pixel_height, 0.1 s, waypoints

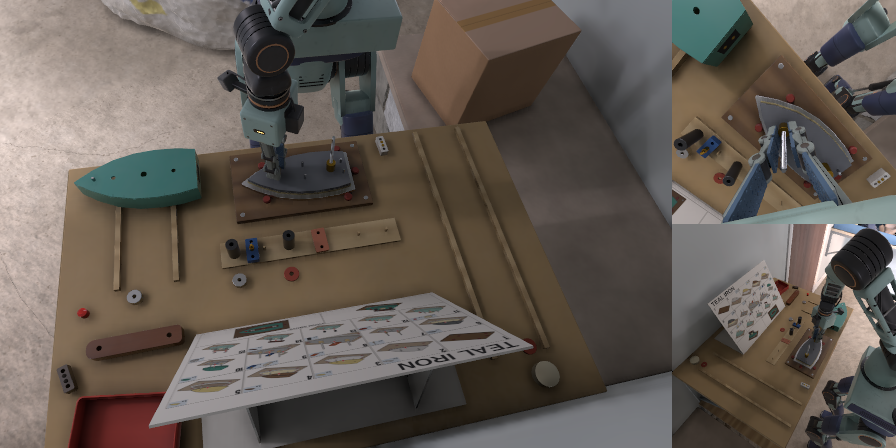R -64 678 468, 1 100 0, 29 0 96, 16. Base. Camera 747, 7 89 46, 100 -7 0

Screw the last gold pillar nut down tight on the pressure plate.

R274164067500583501492 B500500500
